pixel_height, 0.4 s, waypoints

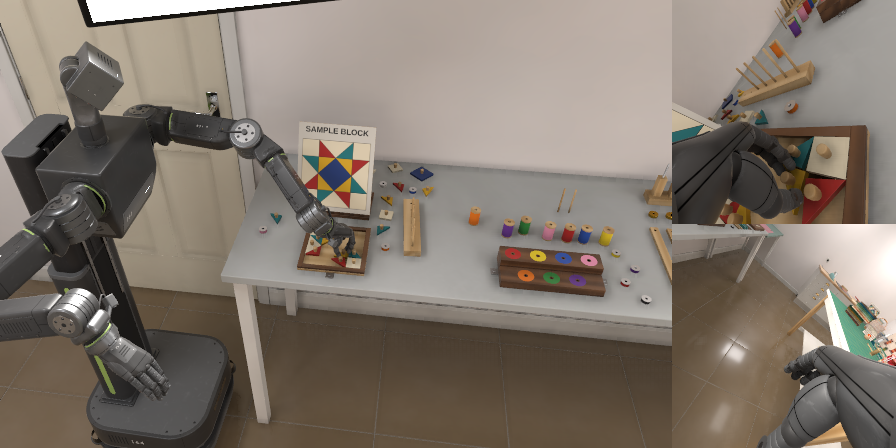R -389 980 678, 0 100 0, 93 0 -35, 81, tips 13 -10 103, 18 89 104, 3 90 105, -11 90 102, -24 88 86. L 11 1172 1251, 1 100 0, -77 0 -64, 20, tips 12 -23 104, 20 -54 105, 5 -56 105, -9 -34 53, -19 -34 47. Base. Camera 1200, -1 65 76, 100 1 0

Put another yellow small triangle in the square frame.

R144379219500500500500t500500500 L342244050500500500501t502500500i500499500m500501500r500500502l500500501 B500500500
